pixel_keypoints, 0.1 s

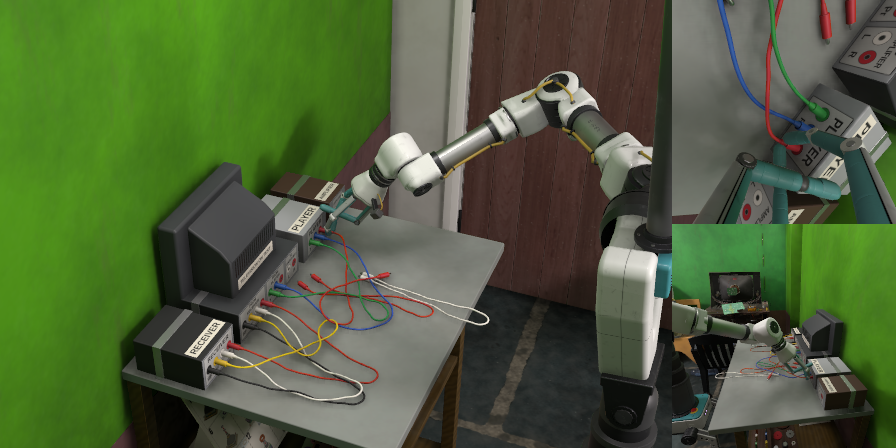R -11 15 2490, -53 59 61, -80 -59 -13, 33, tips 0 53 154, 9 1 198, -7 -2 197. Base. Camera 1454, -1 -83 -56

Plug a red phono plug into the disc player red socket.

R524463500505518500486497500i483504495m515506496
